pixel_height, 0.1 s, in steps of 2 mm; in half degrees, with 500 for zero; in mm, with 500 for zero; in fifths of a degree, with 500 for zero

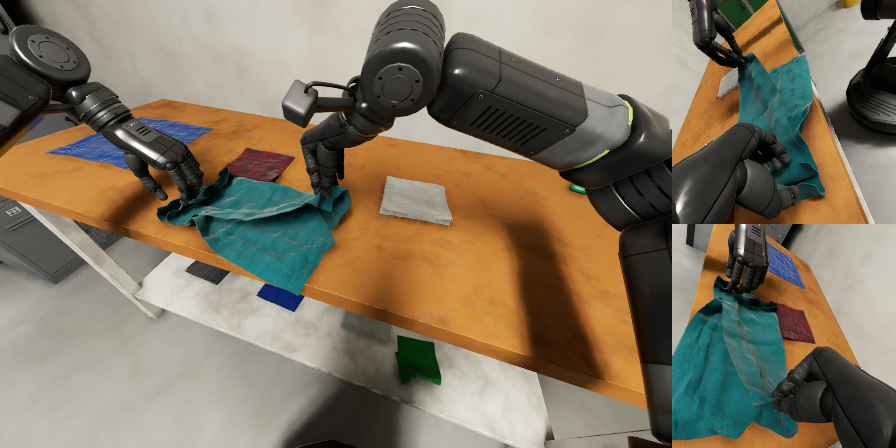R -14 230 328, 0 100 0, -62 0 78, 0, tips 13 41 125, 21 51 126, 1 50 126, -13 47 122, -27 49 109. L -304 281 360, -8 100 1, -99 -8 7, 28, tips 15 -26 124, 21 -68 125, 4 -68 126, -12 -69 121, -27 -71 109. Head -10 30. Camera 1212, 3 69 73, 100 -4 0

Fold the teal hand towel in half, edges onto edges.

R322188491t507537482i498480491m503488494r500500500l500501500 L178197465502511514503t500502500i500499500m500499500r500499500l500499500 E499500
